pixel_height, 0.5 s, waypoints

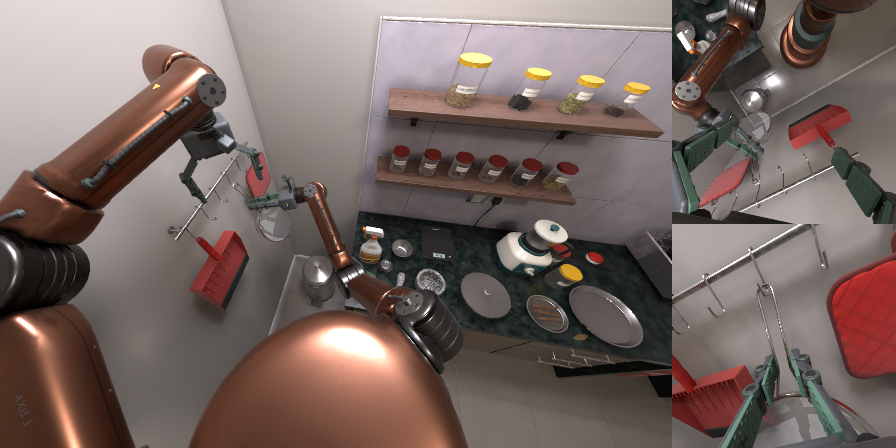R -334 677 622, -98 22 -3, 0 14 99, 24. L -273 415 436, 0 100 0, -82 0 -57, 138. Camera 1075, 0 79 61, 100 0 0

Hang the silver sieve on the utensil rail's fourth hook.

R246204380510504537476 L232188661
